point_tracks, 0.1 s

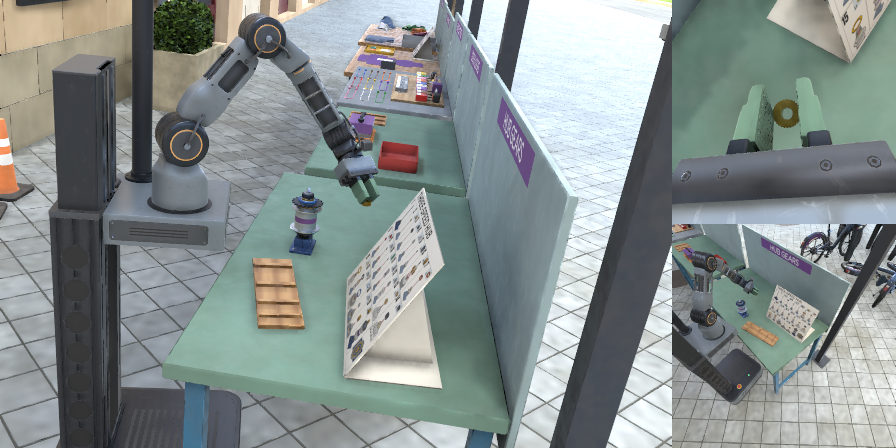R 83 -72 1772, 40 87 -30, -79 15 -60, 24. Base. Camera 1617, 11 -92 -37
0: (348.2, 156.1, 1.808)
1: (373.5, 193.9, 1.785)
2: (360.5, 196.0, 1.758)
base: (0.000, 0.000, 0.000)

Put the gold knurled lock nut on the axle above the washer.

0: (332.4, 145.2, 1.822)
1: (352.0, 183.4, 1.787)
2: (345.8, 184.1, 1.776)
